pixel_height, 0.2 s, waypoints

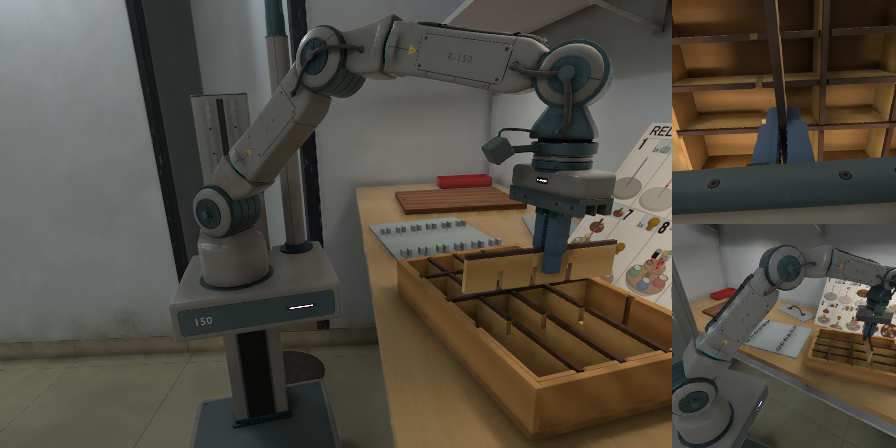R 260 196 458, -5 100 -1, -26 0 97, 5. Base. Camera 313, -2 27 96, 100 6 0

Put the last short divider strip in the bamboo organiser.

R563270113500504499495 B500500500
